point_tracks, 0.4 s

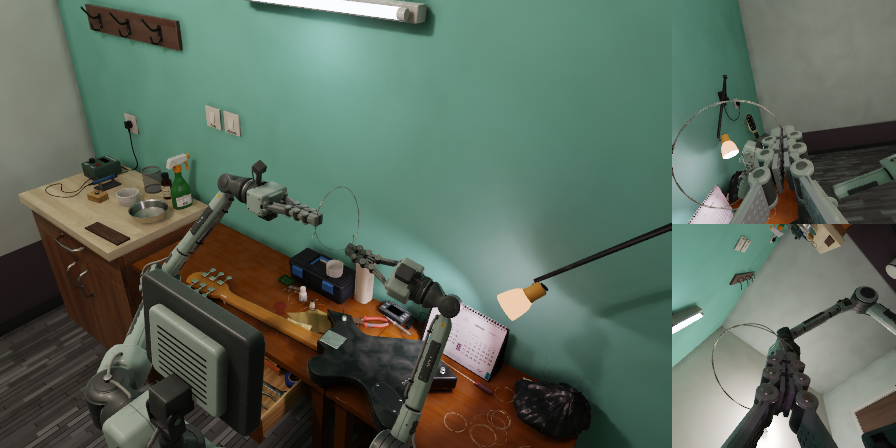R 39 64 1086, -83 -45 33, -55 75 -36, 0. L -48 -13 1008, 80 33 -51, -60 34 -73, 0. Camera 1788, 3 -86 -52
0: (398.0, 276.2, 1.046)
1: (354.4, 247.4, 1.089)
2: (349.7, 254.2, 1.082)
10: (271.3, 199.7, 1.069)
11: (309.4, 218.5, 1.001)
12: (315.4, 215.3, 1.015)

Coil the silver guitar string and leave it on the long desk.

0: (384.8, 258.7, 0.999)
1: (349.1, 245.3, 1.093)
2: (344.4, 252.3, 1.086)
10: (271.0, 199.7, 1.069)
11: (309.2, 218.4, 1.001)
12: (315.2, 215.4, 1.015)
